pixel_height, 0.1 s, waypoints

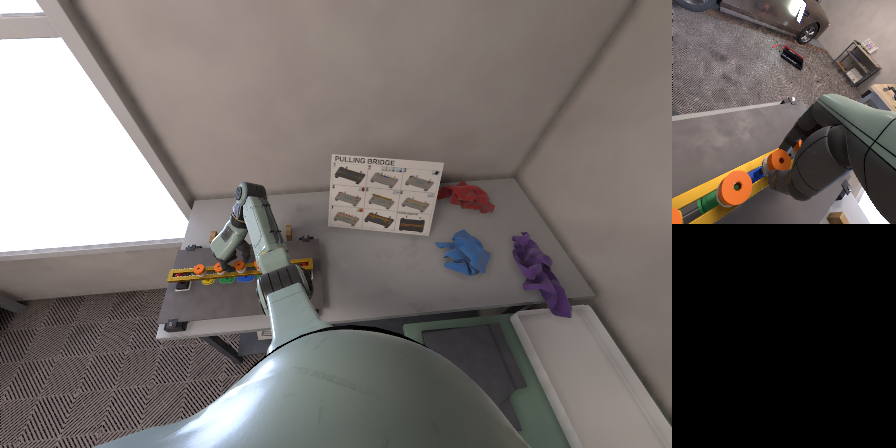R -325 816 453, 0 100 0, -76 0 -65, 13, tips 19 33 148, 21 79 150, 8 51 86, -14 48 76. Base. Head 10 53. Camera 948, 0 80 60, 100 0 0

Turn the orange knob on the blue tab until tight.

R237263132500513500487t502518495i503482495m500500497r500500498 B500500500 E499500
